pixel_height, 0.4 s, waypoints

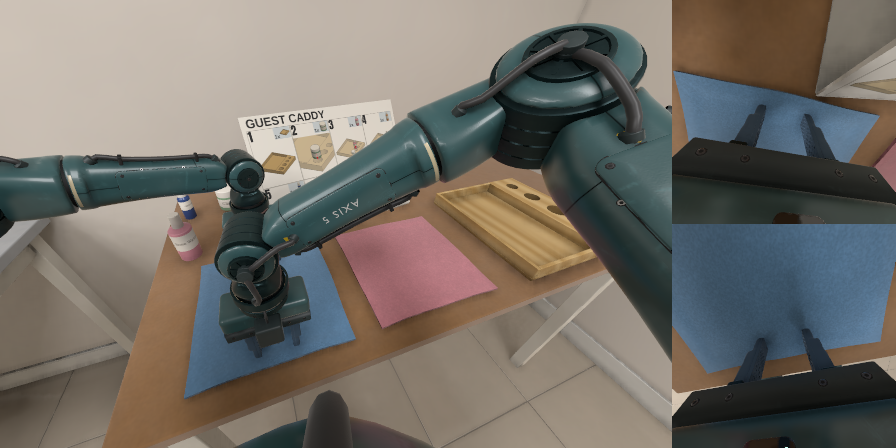R -96 389 194, -1 100 0, 95 1 32, 49. L -161 389 384, 0 100 1, 95 0 32, 50. Base. Camera 405, 0 61 79, 100 0 0

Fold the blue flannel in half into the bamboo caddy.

R276342011499499500482 L263257014499500500481 B500500500
